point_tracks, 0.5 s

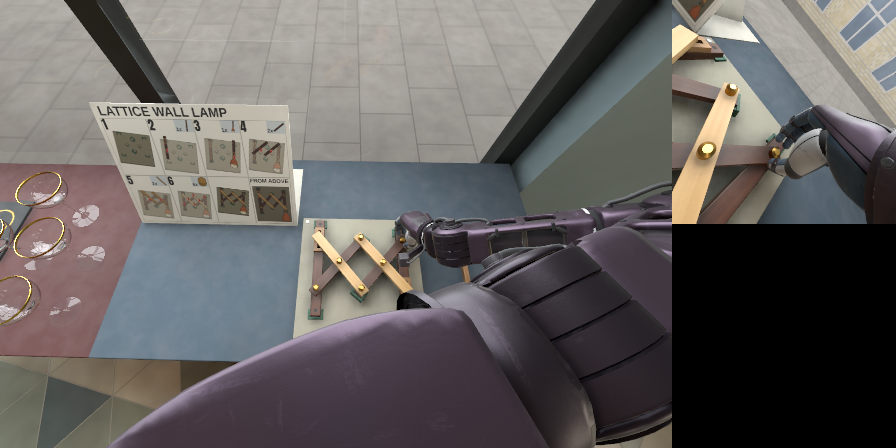R 164 34 655, 0 46 89, -24 -86 44, 22, tips 12 22 105, 20 57 105, 5 56 105, -8 34 55, -18 33 50. Base. Head -22 63. Camera 657, 0 -45 -89
0: (416.2, 212.6, 0.548)
1: (406.0, 244.8, 0.646)
2: (399.9, 229.3, 0.665)
3: (0.012, 0.022, 0.105)
4: (0.020, 0.057, 0.105)
5: (0.005, 0.056, 0.105)
6: (-0.008, 0.034, 0.055)
7: (-0.018, 0.033, 0.050)
base: (0.000, 0.000, 0.000)
head: (-0.390, 1.098)

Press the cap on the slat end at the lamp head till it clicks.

0: (415.2, 214.4, 0.555)
1: (405.2, 245.5, 0.653)
2: (399.5, 231.1, 0.670)
3: (0.013, 0.025, 0.104)
4: (0.020, 0.055, 0.105)
5: (0.005, 0.054, 0.105)
7: (-0.017, 0.033, 0.049)
